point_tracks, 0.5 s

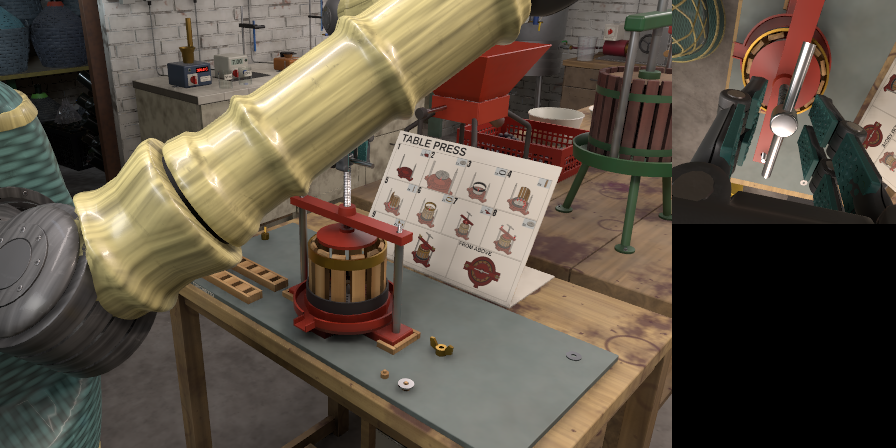R 19 -119 1094, -1 92 38, 71 -26 65, 40. Base. Camera 652, 0 -92 -39
0: (347.3, 85.7, 1.048)
1: (333.9, 158.3, 1.074)
2: (357.9, 151.7, 1.114)
base: (0.000, 0.000, 0.000)

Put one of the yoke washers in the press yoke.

0: (351.2, 69.1, 1.038)
1: (337.1, 142.7, 1.065)
2: (363.2, 137.1, 1.100)
